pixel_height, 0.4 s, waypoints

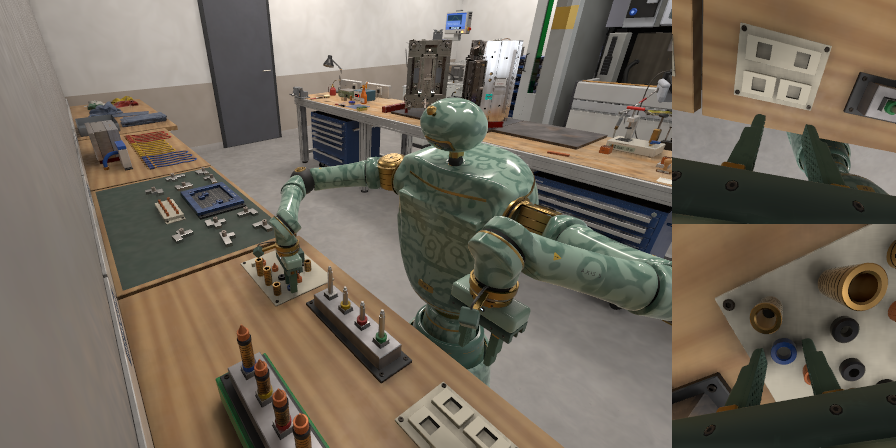R -154 683 868, 0 100 -1, -43 1 90, 39. L 234 491 437, 0 100 1, -58 -1 82, 40. Base. Camera 700, -1 48 88, 100 2 0

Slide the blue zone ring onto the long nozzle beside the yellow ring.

R290283018500500500461 B500500500
